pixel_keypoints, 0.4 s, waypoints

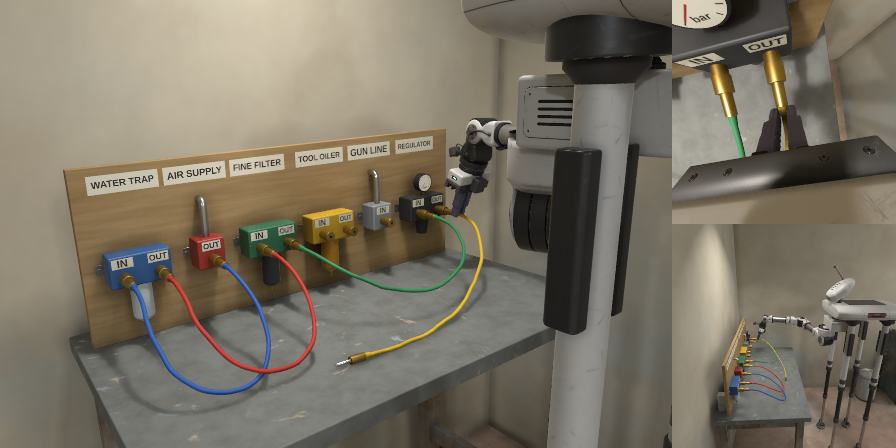R 319 -33 1436, -16 85 51, 81 -18 56, 10. Base. Camera 488, -4 -97 -24

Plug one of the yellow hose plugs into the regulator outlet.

R633418500613482495627477505 B500500500
